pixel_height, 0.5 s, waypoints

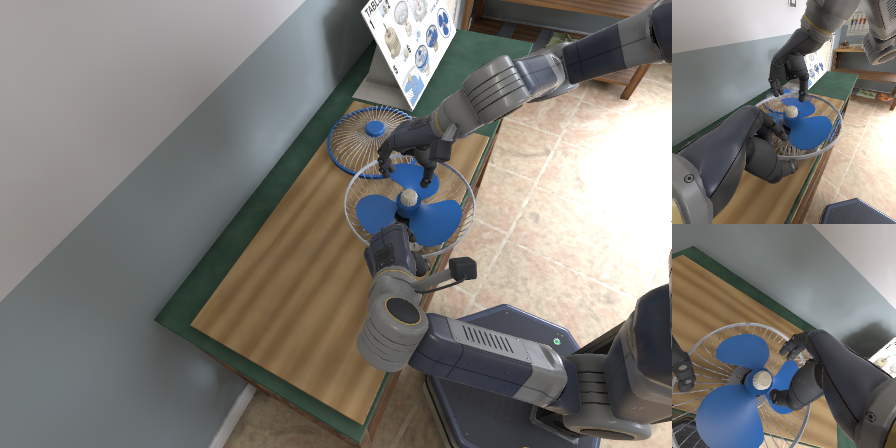R 79 556 466, 0 100 -6, -83 4 55, 57, tips 12 12 124, 24 85 126, 6 83 125, -10 41 60, -22 39 55. L 83 577 320, 45 81 37, 39 20 -90, 21, tips 15 -21 124, 16 -69 126, 7 -44 68, -10 -41 60, -22 -40 54. Base. Camera 757, -8 83 55, 100 10 0

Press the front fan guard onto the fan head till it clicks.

R383120245464514497512t502493500i500503500m500506500r500500504l500500504 L406256203508475525508t500505500i500490499m500501506r500501505l501501504 B500500500
